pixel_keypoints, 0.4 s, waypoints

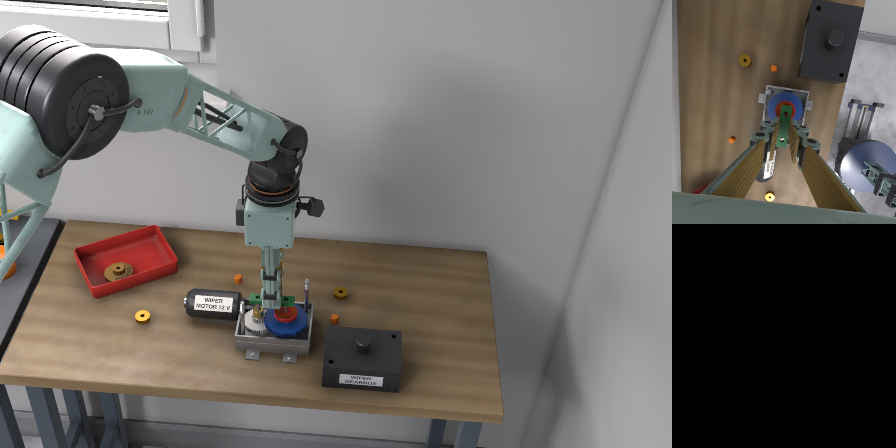R -117 126 1568, -5 76 65, -5 65 -76, 19. Camera 1237, 5 -76 -65

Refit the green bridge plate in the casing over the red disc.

R436530503437596498436607507
